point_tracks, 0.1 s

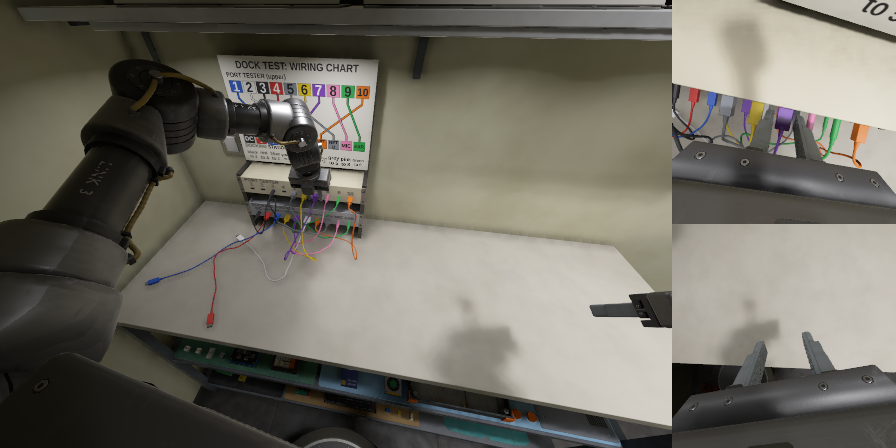R 504 154 430, -2 36 93, 100 -4 4, 50. L -66 -89 761, 6 42 91, 99 11 -12, 28. Base. Camera 651, 0 -73 -69
0: (715.7, 306.4, 0.318)
1: (596.7, 309.8, 0.428)
2: (633.9, 307.6, 0.431)
10: (308.0, 172.1, 0.652)
11: (321.6, 195.8, 0.758)
12: (306.9, 194.3, 0.764)
base: (0.000, 0.000, 0.000)

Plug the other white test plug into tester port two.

0: (715.6, 306.3, 0.318)
1: (596.6, 309.8, 0.428)
2: (633.9, 307.6, 0.431)
10: (307.0, 171.2, 0.641)
11: (320.9, 195.4, 0.747)
12: (306.1, 193.9, 0.753)
